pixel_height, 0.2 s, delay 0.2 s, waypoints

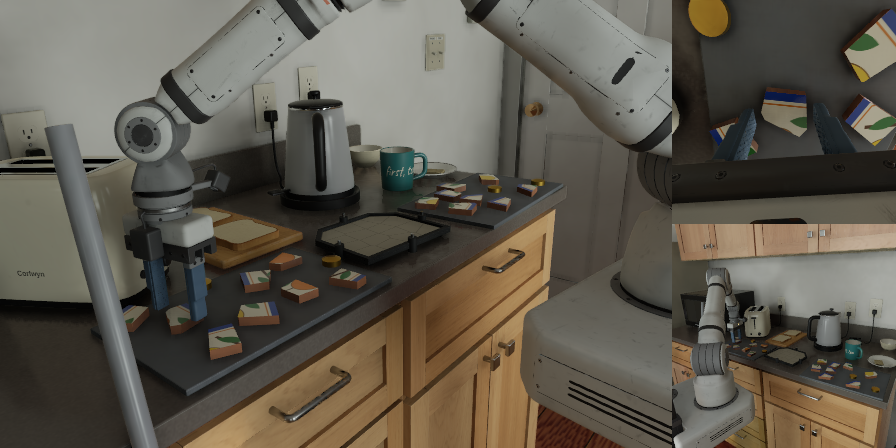R -215 317 650, 0 100 0, 86 0 -52, 57. Base. Camera 351, -1 32 95, 100 4 0

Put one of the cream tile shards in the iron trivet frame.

R178308027500500500482 B501500500
